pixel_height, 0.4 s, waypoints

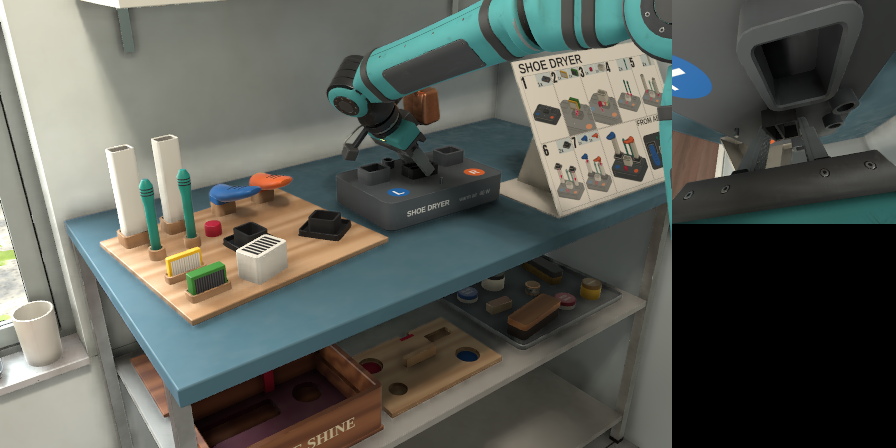R 150 392 1126, 55 77 33, -52 0 85, 39. Camera 471, -1 41 91, 100 3 0

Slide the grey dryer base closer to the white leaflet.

R425165082500501500490
